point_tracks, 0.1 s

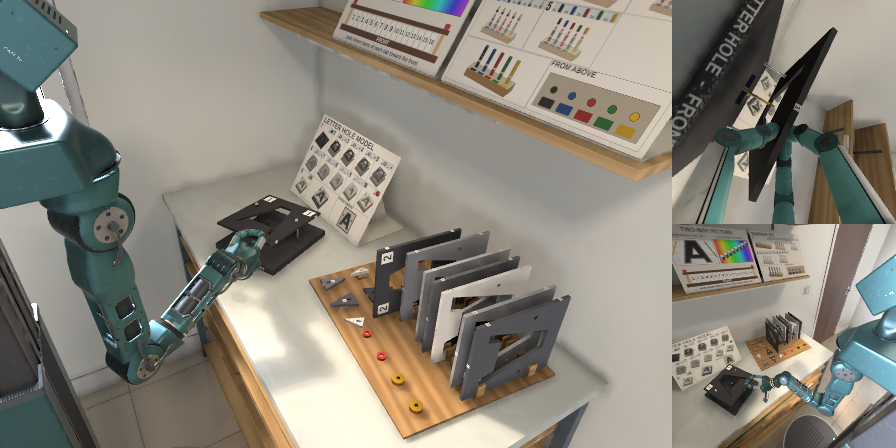R -228 30 1352, 15 -56 82, -3 -83 -56, 1, tips 0 -15 152, 5 3 152, -5 3 147. Base. Camera 1713, 1 -83 -55
0: (240.5, 260.2, 1.254)
1: (254.4, 236.9, 1.358)
2: (253.4, 230.7, 1.346)
3: (0.000, -0.015, 0.152)
4: (0.005, 0.003, 0.152)
5: (-0.005, 0.003, 0.147)
base: (0.000, 0.000, 0.000)

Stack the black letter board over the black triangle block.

0: (240.8, 265.0, 1.262)
1: (255.3, 245.6, 1.374)
2: (253.0, 230.8, 1.345)
3: (-0.001, 0.018, 0.129)
4: (-0.016, -0.018, 0.132)
5: (0.024, -0.021, 0.109)
